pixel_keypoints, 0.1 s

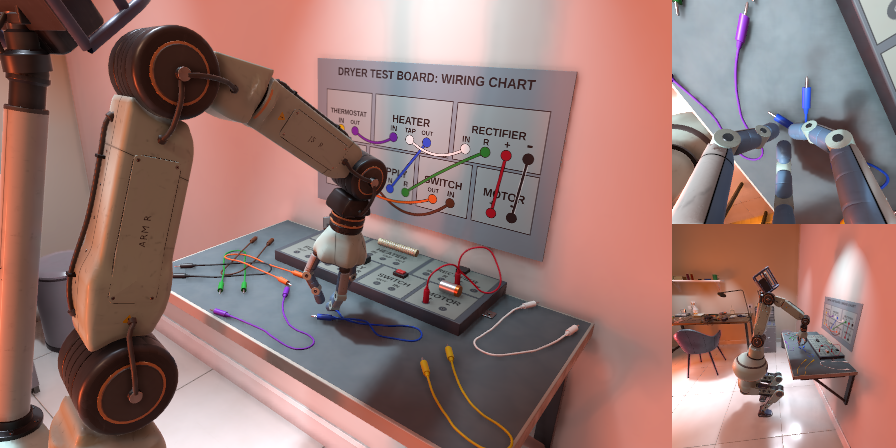R -13 141 906, -20 90 39, 95 27 -14, 13, tips 0 -15 145, 13 7 145, -12 7 145. Base. Camera 505, 1 -93 -36

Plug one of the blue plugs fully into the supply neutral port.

R503538507481618507500626506t500498501i502501502m497502502
